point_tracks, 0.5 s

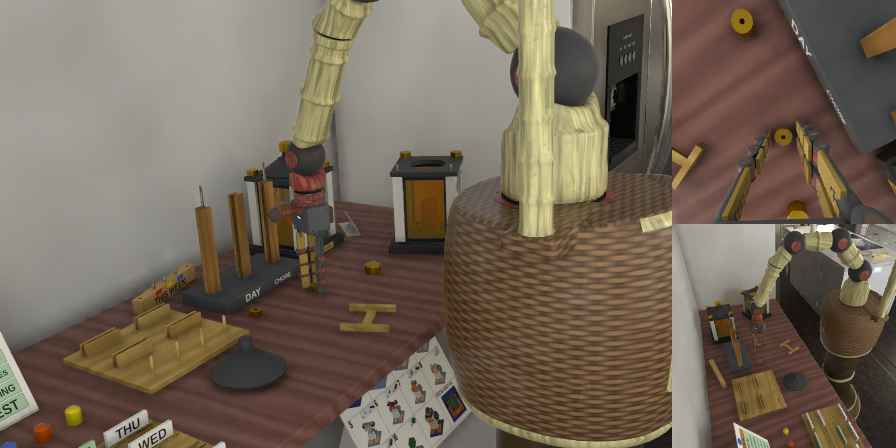R -44 123 1801, 7 95 31, -45 -25 86, 41. Base. Camera 697, -7 -95 -31
0: (310.4, 227.3, 1.764)
1: (320.8, 284.3, 1.775)
2: (308.5, 275.7, 1.827)
base: (0.000, 0.000, 0.000)

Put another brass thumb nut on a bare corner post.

0: (310.3, 227.4, 1.764)
1: (317.9, 282.3, 1.787)
2: (311.3, 277.6, 1.815)
